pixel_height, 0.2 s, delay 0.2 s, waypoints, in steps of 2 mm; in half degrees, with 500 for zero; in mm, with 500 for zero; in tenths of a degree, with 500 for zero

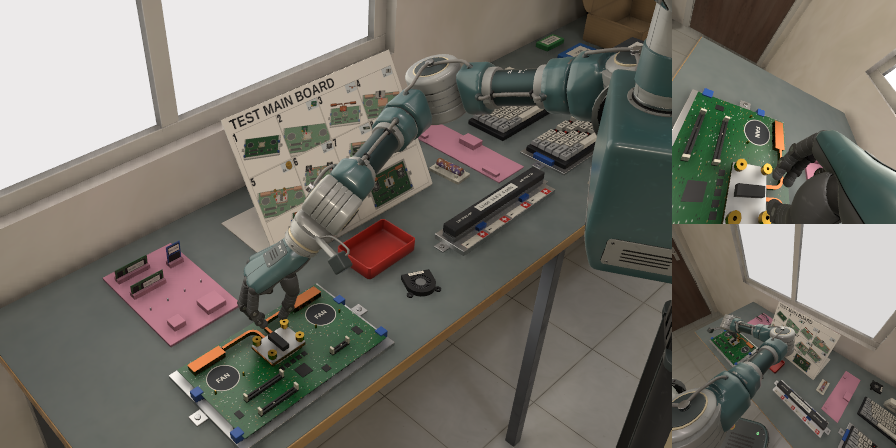R -106 919 908, -2 100 2, -95 -1 -31, 20, tips 15 29 124, 24 64 125, 6 64 125, -10 40 66, -21 39 60. Base. Camera 1802, 0 63 78, 100 0 0

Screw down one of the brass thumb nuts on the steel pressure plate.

R254327436502472488492t500507499i499496499m500496500r500500498l499501499 B500500500
